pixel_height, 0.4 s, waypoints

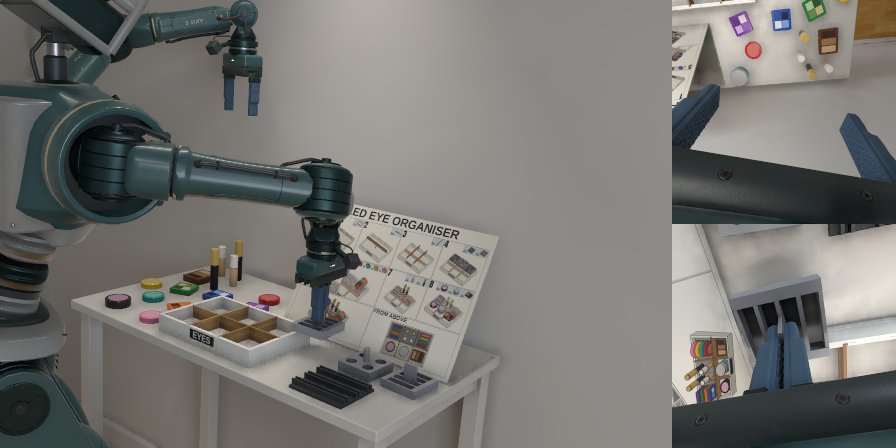R 1 521 1426, 0 100 0, -58 0 -82, 3. L -210 152 1757, 0 100 0, -56 0 83, 110. Base. Camera 604, 2 23 97, 100 -7 0

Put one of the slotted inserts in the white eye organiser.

R285302092500504500497 L239107452
